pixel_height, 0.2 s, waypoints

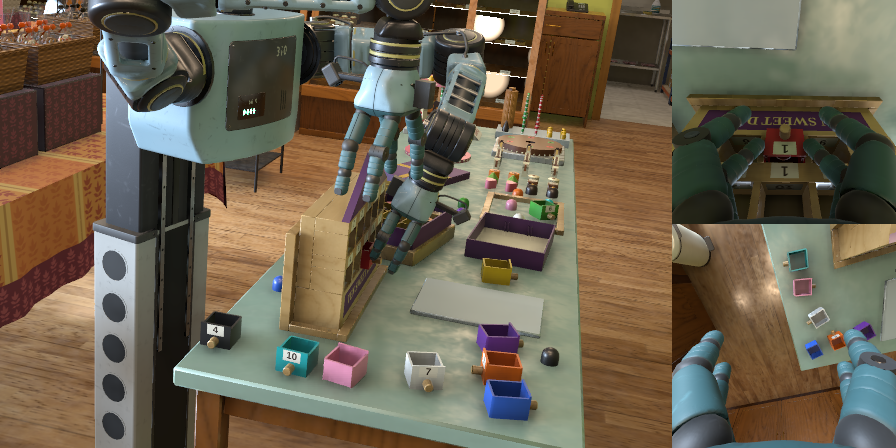R 78 267 994, 0 100 0, 49 0 87, 112, tips 19 -66 131, 19 66 131, -19 66 131, -19 -66 131. L 131 484 1324, -32 94 8, -25 0 -97, 65, tips 19 41 131, 19 -39 132, -19 -28 130, -19 28 130. Base. Camera 582, 3 32 95, 100 -9 0

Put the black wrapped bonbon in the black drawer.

R381175315500500500500 L396249098499508500475t500483498i500523496m500516496r500484496 B500500500
